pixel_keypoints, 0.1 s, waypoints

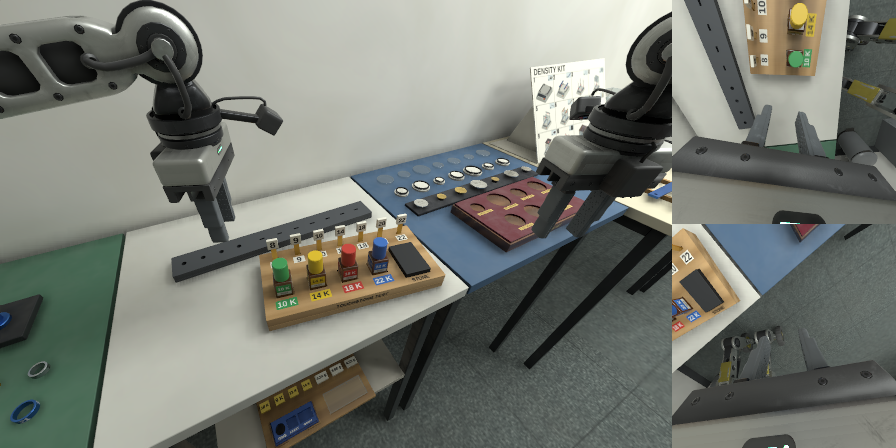R 308 4 372, 0 78 63, 100 -3 3, 40. L -157 -1 377, 0 77 63, 9 63 -77, 34. Base. Camera 1239, 0 -78 -63

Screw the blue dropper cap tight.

R778376499 L295373455346517478331490450 B501500500
